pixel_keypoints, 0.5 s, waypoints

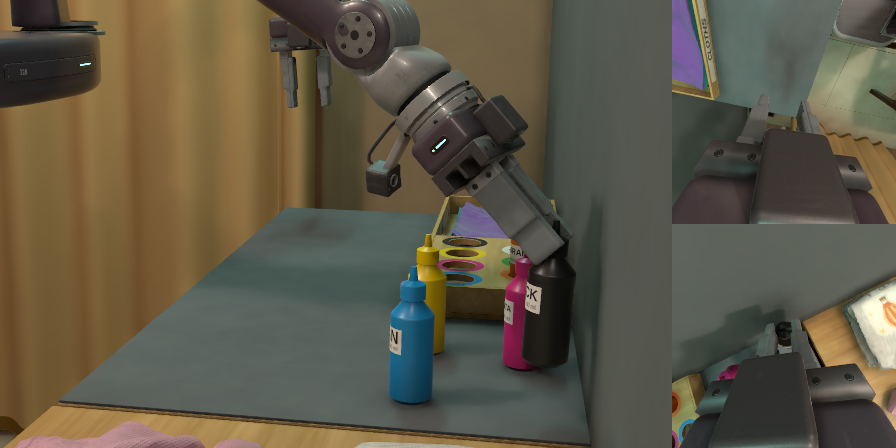R 169 12 813, 62 77 -15, -46 19 -87, 21. L -41 -189 1524, 7 98 20, -98 3 18, 40. Base. Camera 337, 1 -98 -21

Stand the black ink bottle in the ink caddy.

R594205527692361529681368536 L466191500 B500500500
